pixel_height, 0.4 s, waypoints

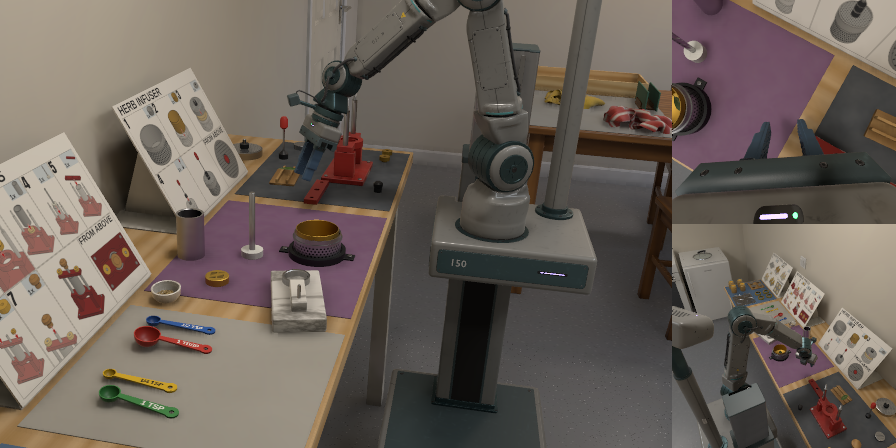R -49 554 1603, -35 93 -15, -39 1 92, 38. Base. Camera 651, 2 39 92, 100 -4 0

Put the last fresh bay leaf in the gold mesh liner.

R298156092502529498500 B500500500
